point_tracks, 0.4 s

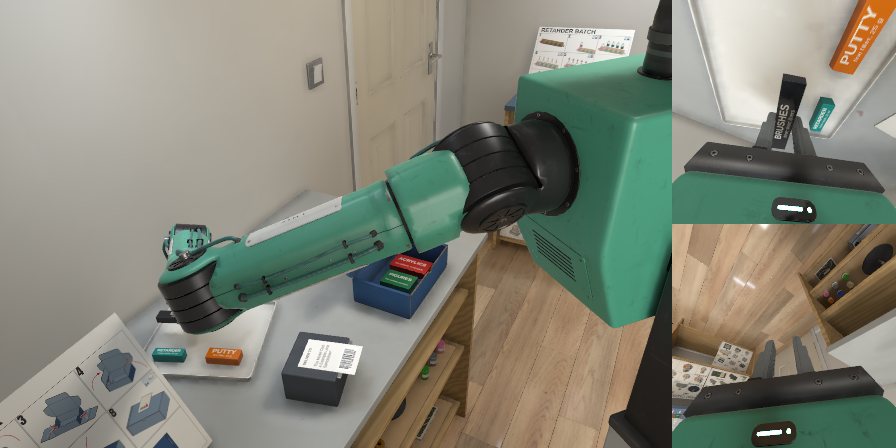R 627 -1 1292, -5 61 79, -95 22 -23, 26. L -343 206 1180, -21 82 54, -13 52 -84, 25. Base. Camera 1649, -7 -85 -52
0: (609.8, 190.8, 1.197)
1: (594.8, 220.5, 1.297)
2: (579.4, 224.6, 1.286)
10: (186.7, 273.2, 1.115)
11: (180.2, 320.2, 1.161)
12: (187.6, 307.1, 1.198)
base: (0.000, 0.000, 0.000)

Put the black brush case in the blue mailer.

0: (610.1, 190.8, 1.196)
1: (595.0, 220.5, 1.296)
2: (579.6, 224.6, 1.286)
10: (221.7, 256.8, 1.076)
11: (213.7, 304.4, 1.127)
12: (220.8, 293.0, 1.159)
